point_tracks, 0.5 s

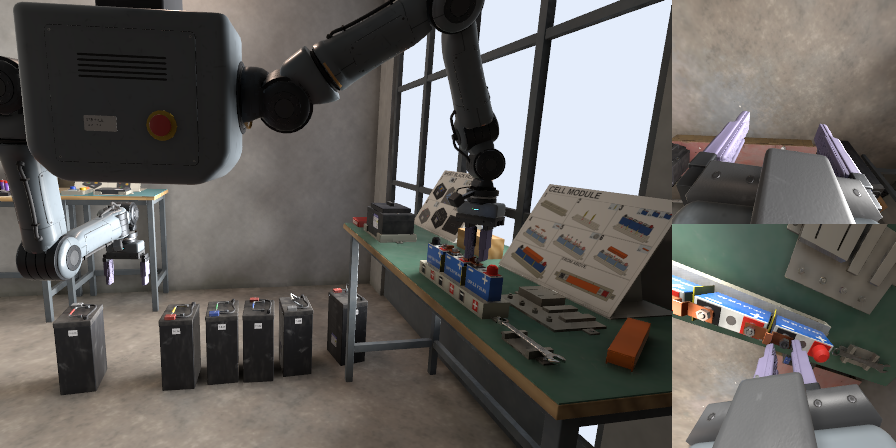R 328 70 939, -3 98 18, 69 15 -70, 24. L -643 173 1242, -4 98 19, 100 2 7, 94. Base. Camera 1175, 3 -98 -19
0: (480.3, 202.0, 0.917)
1: (466.7, 251.1, 0.955)
2: (484.3, 255.0, 0.924)
10: (124.2, 241.2, 1.220)
11: (145.6, 279.3, 1.246)
12: (107.5, 278.8, 1.238)
base: (0.000, 0.000, 0.000)

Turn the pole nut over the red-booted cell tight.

0: (484.8, 201.9, 0.914)
1: (473.0, 253.3, 0.932)
2: (486.0, 252.6, 0.942)
10: (124.1, 241.4, 1.219)
11: (145.6, 279.5, 1.245)
12: (107.4, 279.0, 1.238)
